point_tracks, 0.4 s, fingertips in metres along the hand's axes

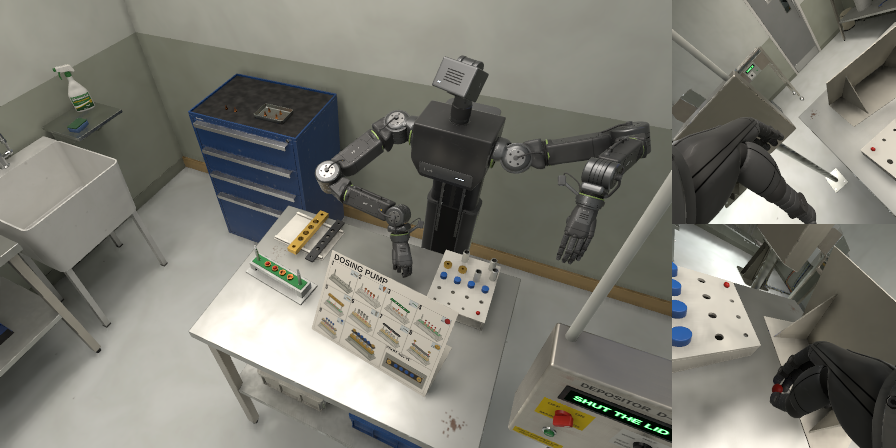R 235 161 1475, 6 69 72, 9 72 -69, 8, tips 13 29 104, 20 50 105, 5 48 105, -8 35 49, -18 35 44. L 604 55 1144, 5 69 72, 50 -65 58, 81, tips 13 10 103, 18 -89 104, 3 -90 105, -11 -90 102, -24 -88 86. Base. Camera 2197, -5 -69 -72
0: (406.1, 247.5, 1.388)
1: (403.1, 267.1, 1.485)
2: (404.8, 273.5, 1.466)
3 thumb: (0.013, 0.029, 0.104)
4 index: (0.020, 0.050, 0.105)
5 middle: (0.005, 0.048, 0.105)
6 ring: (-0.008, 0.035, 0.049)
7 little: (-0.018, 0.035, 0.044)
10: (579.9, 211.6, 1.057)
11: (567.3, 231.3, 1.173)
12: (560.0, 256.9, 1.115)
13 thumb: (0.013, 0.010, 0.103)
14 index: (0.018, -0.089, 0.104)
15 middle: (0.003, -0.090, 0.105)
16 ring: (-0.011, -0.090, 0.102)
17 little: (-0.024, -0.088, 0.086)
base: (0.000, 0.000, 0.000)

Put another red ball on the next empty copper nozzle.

0: (370.3, 236.3, 1.409)
1: (370.0, 257.0, 1.504)
2: (370.7, 261.6, 1.490)
3 thumb: (0.013, 0.034, 0.103)
4 index: (0.019, 0.047, 0.104)
5 middle: (0.005, 0.046, 0.104)
7 little: (-0.018, 0.034, 0.045)
10: (579.7, 211.5, 1.057)
11: (567.2, 231.3, 1.173)
12: (559.9, 256.9, 1.115)
